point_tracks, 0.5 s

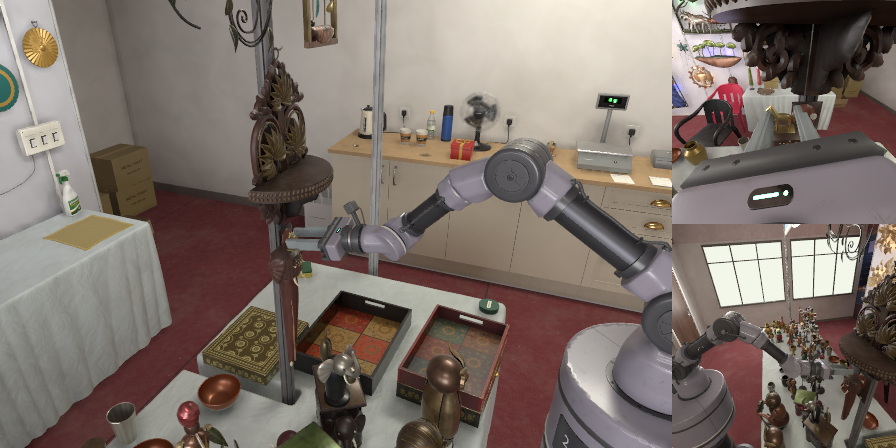R -101 34 1178, -88 0 48, 38 -61 70, 35. Camera 1914, -1 -90 -44
0: (337.0, 237.4, 1.121)
1: (289.5, 243.8, 1.159)
2: (299.2, 230.0, 1.198)

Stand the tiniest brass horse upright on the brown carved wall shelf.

0: (378.8, 219.3, 1.080)
1: (328.7, 225.8, 1.120)
2: (336.5, 213.6, 1.154)
